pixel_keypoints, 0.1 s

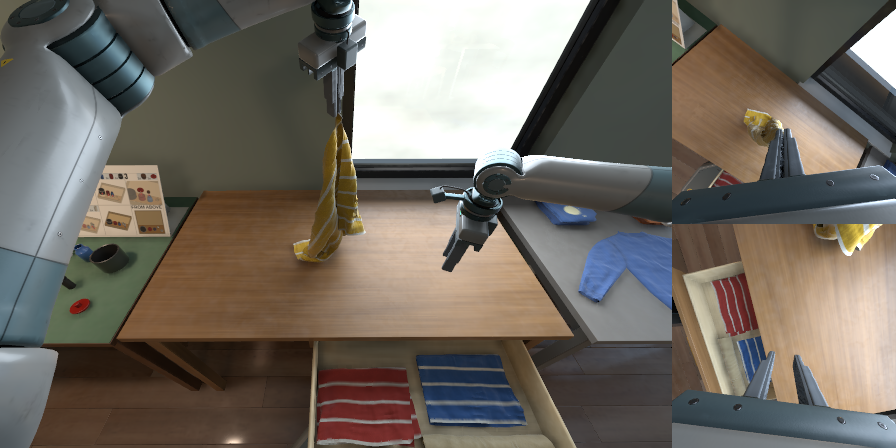R 283 90 632, -1 70 72, 35 -67 66, 34. L -5 -268 583, 0 38 92, 70 -66 27, 2. Base. Head 0 45. Camera 1578, 0 -70 -71

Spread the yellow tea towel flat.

R631499494608559499610535498 L495241490501314494492324492 B500500500 E500499
